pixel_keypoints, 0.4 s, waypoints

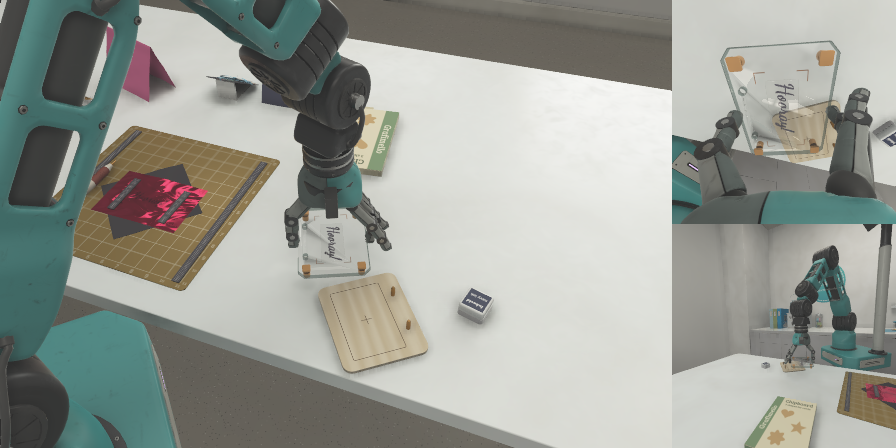R -5 16 783, 3 71 70, 100 -6 2, 85, tips 0 -51 123, 19 70 121, 0 49 124, -19 69 120. Camera 623, -3 -72 -70

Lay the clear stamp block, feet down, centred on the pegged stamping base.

R522486415487603415556579433t500535497i500504497m500448489r500496502
